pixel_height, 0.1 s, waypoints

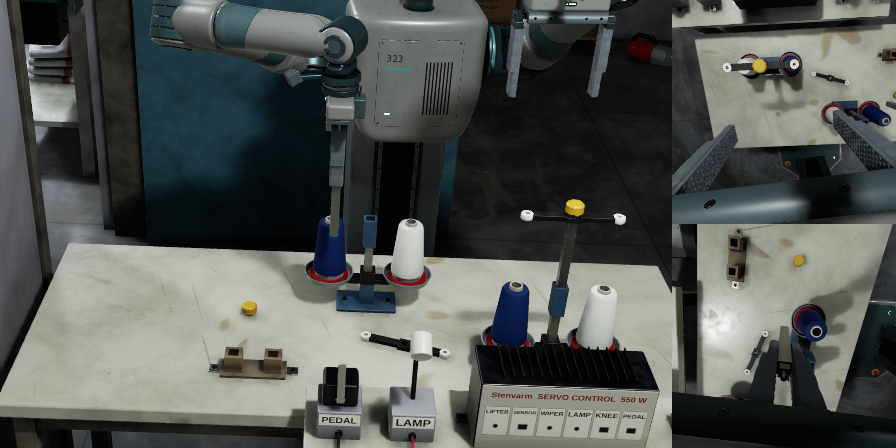R 34 847 1623, 0 100 -1, 0 1 100, 15. L 384 631 1553, 0 100 0, -100 0 -9, 128. Base. Camera 1169, 2 50 86, 100 -4 0

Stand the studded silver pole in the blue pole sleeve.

R360155343501499499485 L552087538500500500500 B500500500
